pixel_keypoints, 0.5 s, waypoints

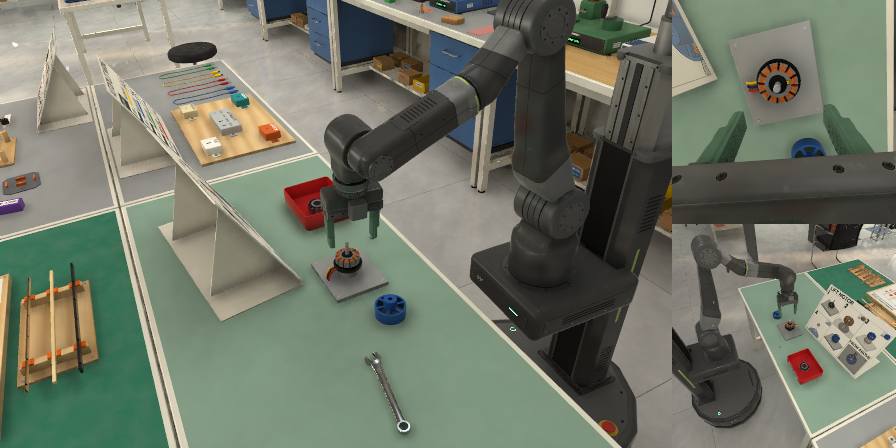R 33 24 1073, 3 76 65, 95 -22 21, 78. Camera 749, -7 -82 -56

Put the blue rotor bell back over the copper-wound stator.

R539467461514557446545519485
